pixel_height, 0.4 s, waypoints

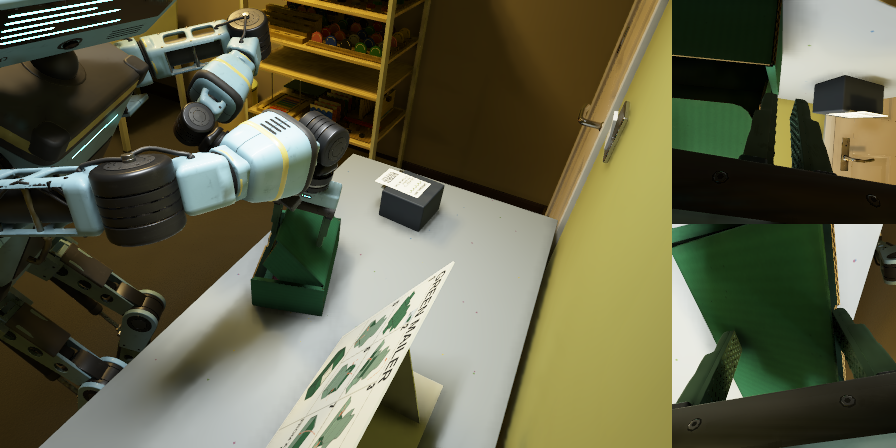R -31 582 711, -16 99 3, -98 -16 14, 76. L -92 591 865, 79 59 -17, 27 -9 96, 13. Base. Camera 705, 4 62 79, 100 -7 0

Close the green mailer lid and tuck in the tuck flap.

R294236113498500485497 L276172136513513521500 B500500500
